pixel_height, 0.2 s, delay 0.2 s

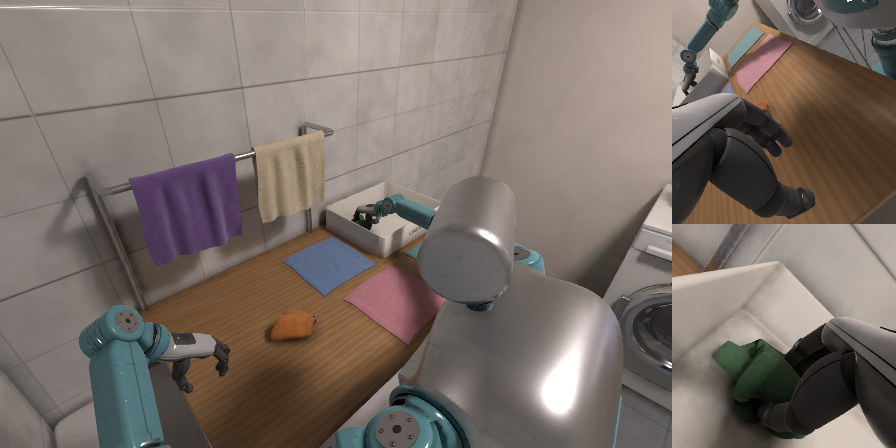R 98 734 1208, -18 96 21, -63 -27 73, 29, tips 15 23 124, 21 67 126, 4 67 126. L -276 619 424, 0 100 -1, -78 -1 -62, 50, tips 15 -14 124, 21 -79 126, 4 -79 125. Base. Camera 762, -1 51 86, 100 1 0

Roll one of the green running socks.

R360225026500500500478t500506500i500491499m500491499 L204377143500500500501t500500500i500499499m500500500
